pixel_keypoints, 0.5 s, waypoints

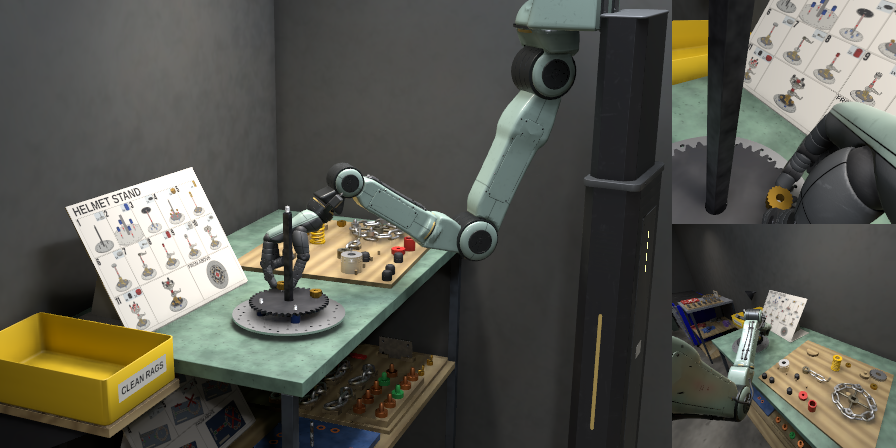R -116 125 2122, -5 100 -8, -100 -5 6, 9, tips 19 37 148, 21 75 149, 8 54 76, -13 52 67. Camera 763, 0 -96 -27

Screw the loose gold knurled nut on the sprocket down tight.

R461504493450585497444581503t503520494i503480494m500500500r500500500
